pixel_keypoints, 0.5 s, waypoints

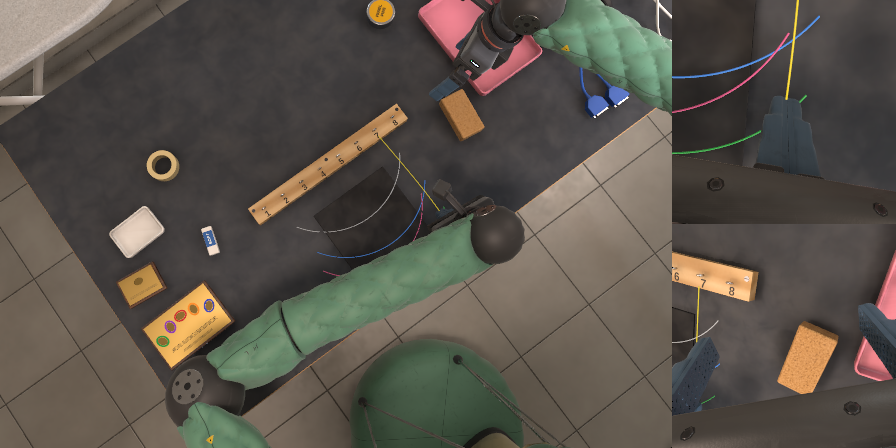R 205 -276 928, -36 18 92, 47 -81 34, 110. L 204 -16 991, -17 -15 97, 86 -50 7, 0. Camera 1815, 1 -12 -99

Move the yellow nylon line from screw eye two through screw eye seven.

R655216500 L594432518578420516567430516
